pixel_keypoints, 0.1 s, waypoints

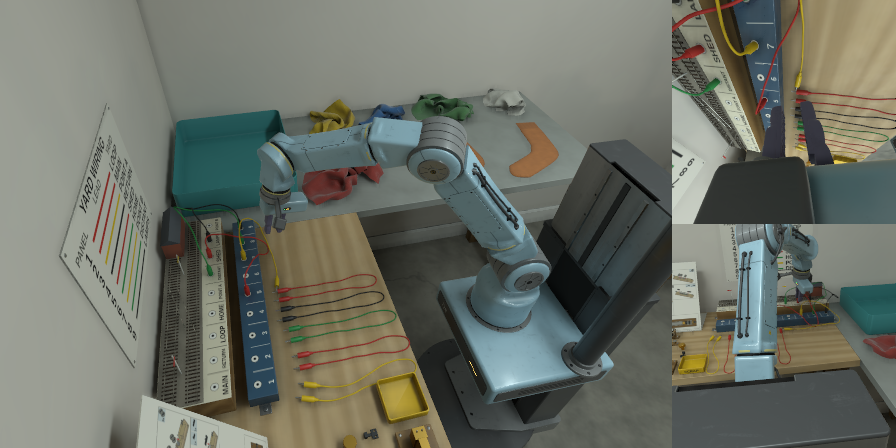R -157 9 1016, -21 78 58, 88 -11 46, 17. Base. Camera 865, 0 -72 -69

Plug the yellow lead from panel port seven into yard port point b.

R444446551431515528446516518 B500501500
